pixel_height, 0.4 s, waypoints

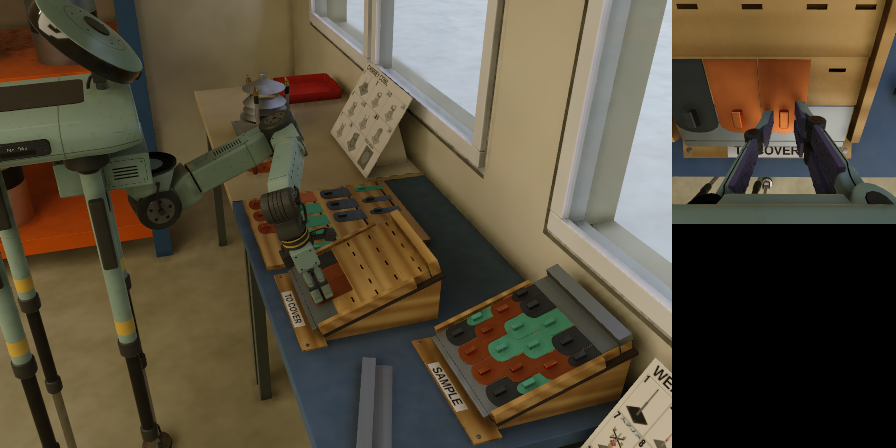R -41 885 1221, 32 94 10, 29 0 -96, 26. Base. Camera 942, 0 50 86, 100 0 0

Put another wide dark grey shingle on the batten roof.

R316276083
